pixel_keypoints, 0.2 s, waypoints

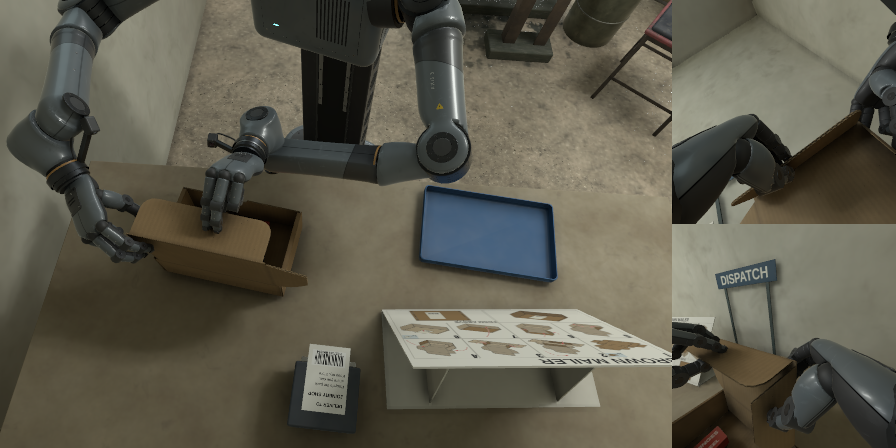R -331 17 775, 67 41 63, 9 79 -61, 47, tips 16 15 124, 26 79 125, 6 79 124, -13 40 66. L -203 -3 743, -21 98 -5, 4 6 100, 0, tips 17 -38 123, 24 -55 126, 6 -55 125, -14 -43 56. Base. Camera 921, 5 -43 -90

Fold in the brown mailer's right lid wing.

R251484500324509491319545509t501512498i500491499m500493499r500500495 L385386437377493480373496480t500501500i500499500m500499500r500500500 B500500501
